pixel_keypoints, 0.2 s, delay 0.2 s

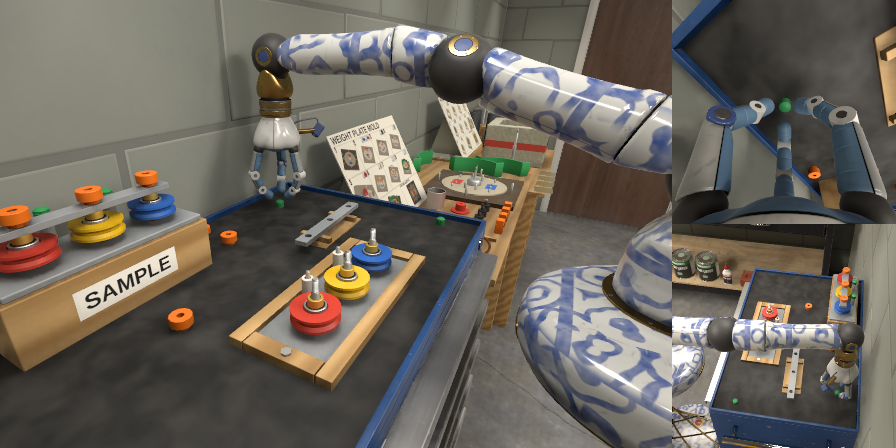R -115 -68 787, -1 91 41, 0 41 -91, 27, tips 0 -22 146, 19 11 147, -19 11 146. Base. Camera 295, 1 -91 -41

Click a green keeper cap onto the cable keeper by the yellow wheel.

R441372510446452512441466506t500500500i500500500m500500500 B500500500
